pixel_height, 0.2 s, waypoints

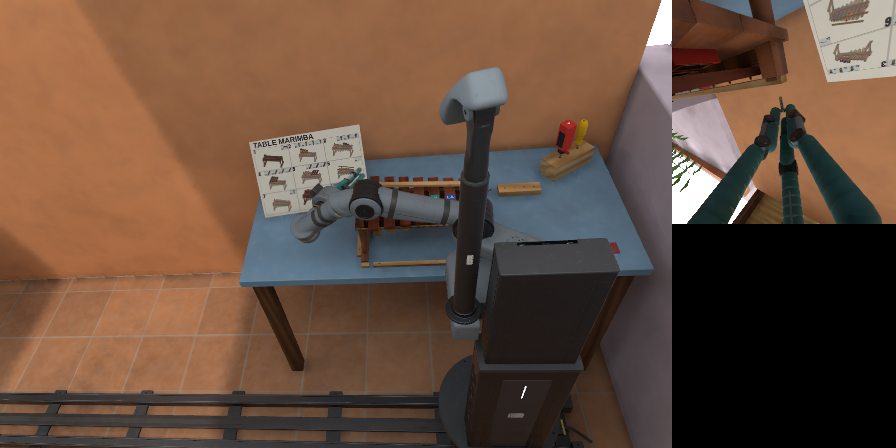R -81 1067 1206, 56 8 83, -73 51 44, 11. Base. Camera 1329, -11 73 68, 99 15 0

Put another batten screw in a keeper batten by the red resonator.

R358177247502499500497 B500501500
